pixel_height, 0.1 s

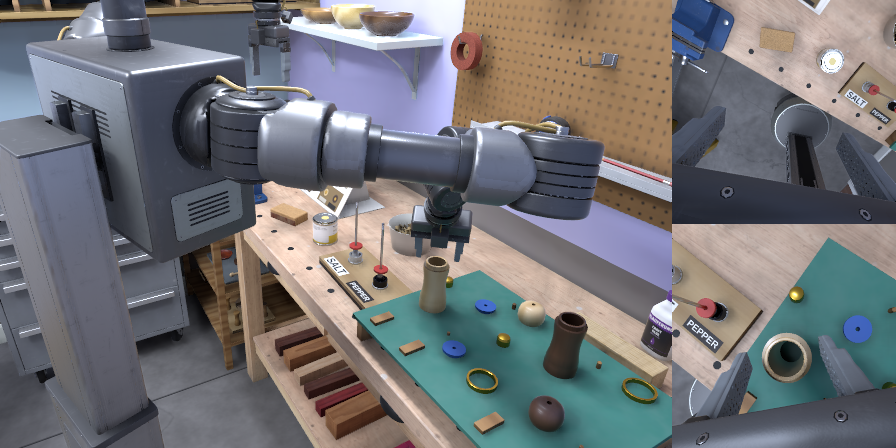R 215 532 916, 10 91 41, 97 0 -23, 67. L -170 258 1373, 0 100 0, 72 0 -69, 110. Base. Camera 725, 0 45 89, 100 -1 0

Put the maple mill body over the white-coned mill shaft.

R436257181500500500500 B500500500
